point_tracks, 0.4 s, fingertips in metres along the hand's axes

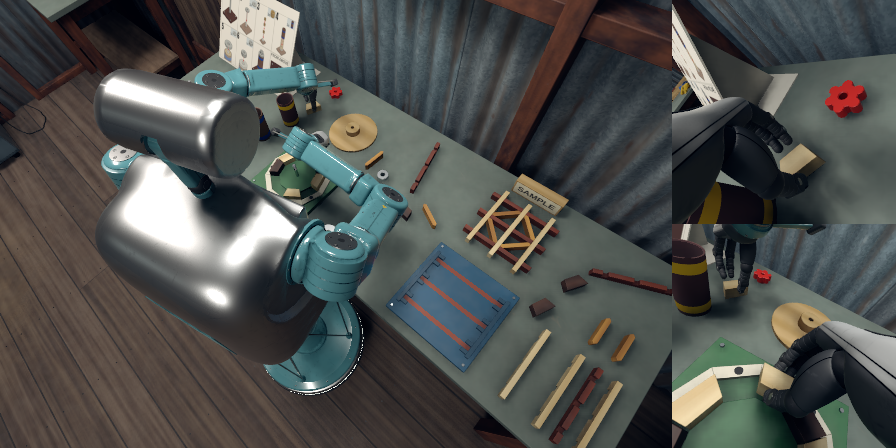R -76 -225 1151, -21 31 93, 69 -63 36, 23, tips 16 29 124, 22 66 125, 5 66 125. L -87 -436 1286, 12 45 88, 32 82 -47, 41, tips 15 -19 124, 22 -74 126, 4 -74 125. Base. Camera 967, -12 -45 -88
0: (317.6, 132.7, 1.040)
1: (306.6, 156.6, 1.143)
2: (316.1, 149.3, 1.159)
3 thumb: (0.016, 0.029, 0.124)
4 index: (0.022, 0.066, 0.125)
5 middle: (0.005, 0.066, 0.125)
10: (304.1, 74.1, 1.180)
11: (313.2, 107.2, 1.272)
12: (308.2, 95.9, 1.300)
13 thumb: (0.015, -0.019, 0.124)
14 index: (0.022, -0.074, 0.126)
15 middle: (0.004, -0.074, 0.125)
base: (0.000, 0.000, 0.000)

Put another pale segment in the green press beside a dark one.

0: (316.5, 138.4, 1.049)
1: (309.4, 158.8, 1.159)
2: (315.4, 153.6, 1.167)
3 thumb: (0.018, 0.046, 0.119)
4 index: (0.021, 0.054, 0.122)
5 middle: (0.005, 0.060, 0.122)
10: (304.8, 77.3, 1.191)
11: (313.8, 109.8, 1.284)
12: (308.9, 98.6, 1.312)
15 middle: (0.004, -0.075, 0.125)
